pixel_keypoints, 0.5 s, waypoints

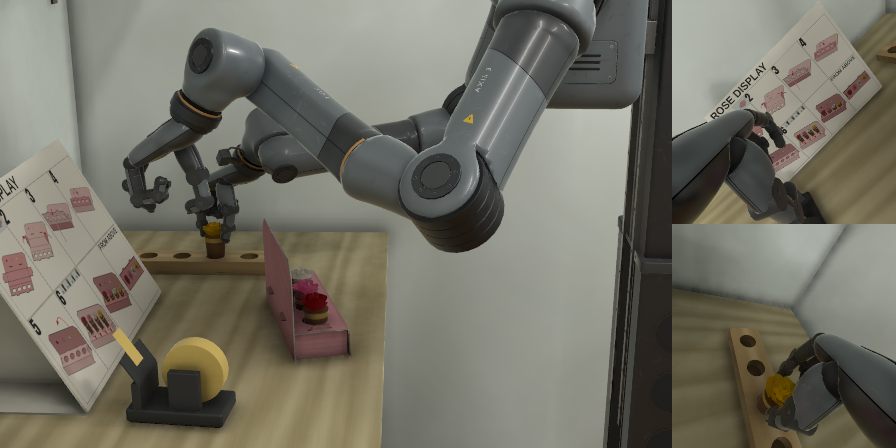R -211 11 1794, -10 97 23, -67 -23 70, 20, tips 16 19 124, 25 68 126, 6 44 75, -13 40 66. L -216 -13 1323, 9 96 28, 97 -2 -25, 28, tips 18 -16 108, 27 -77 109, 6 -44 75, -13 -40 67. Base. Camera 618, -1 -95 -30

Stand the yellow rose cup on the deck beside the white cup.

R384391497383494500375490493t501513498i499487496m500500495r500500495 L321349500349484500318485499t500499500i500501501m500500501r500500500 B500500500
